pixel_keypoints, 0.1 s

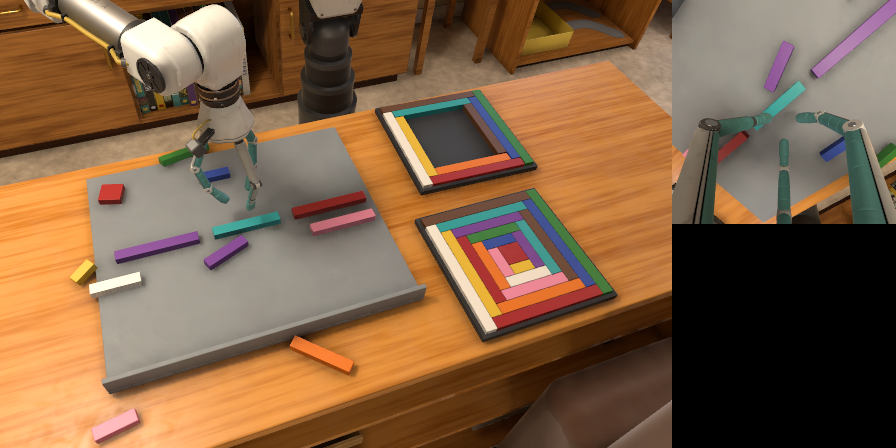R -164 -50 944, 2 67 74, -62 -58 53, 40, tips 0 -27 200, 23 13 200, -23 13 200. Base. Camera 776, 4 -63 -78

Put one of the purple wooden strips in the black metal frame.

R353397472372493475359459478i500500500m500500500 B500500500
